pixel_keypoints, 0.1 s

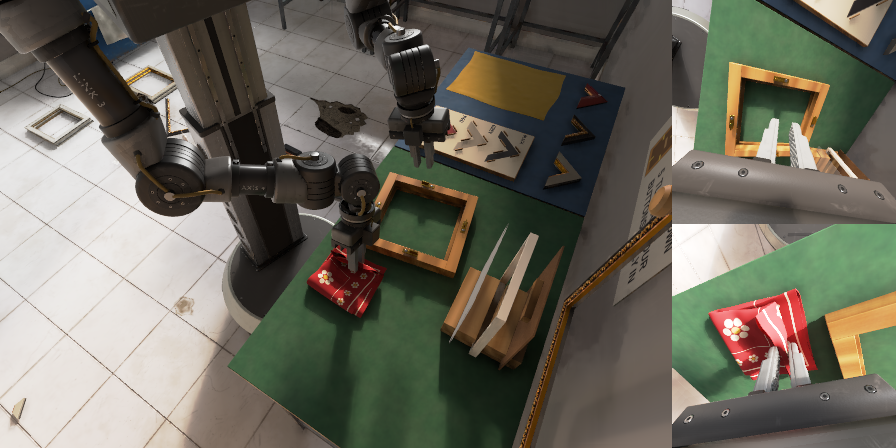R 44 82 815, 2 78 62, 59 -51 62, 14. L 188 -135 813, 27 64 72, 87 16 -46, 16. Base. Camera 741, -5 -58 -81

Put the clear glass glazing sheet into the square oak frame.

R521487500516559503524546502 L580334500595406498577404502
